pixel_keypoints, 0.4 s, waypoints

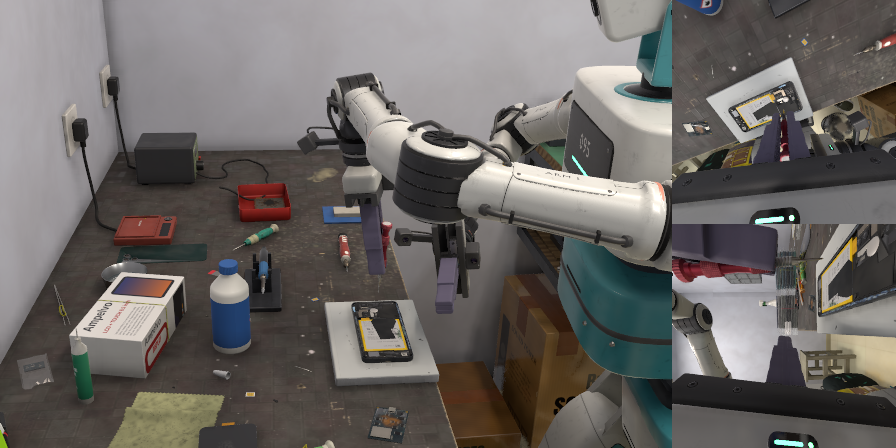R 156 114 1120, -19 44 -87, 15 89 42, 0. L 63 60 1191, 13 92 38, 18 -40 90, 11. Base. Camera 646, 1 -91 -41

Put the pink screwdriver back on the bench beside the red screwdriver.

R612519516605553512609598523 L543401482548510479547518487 B500500500
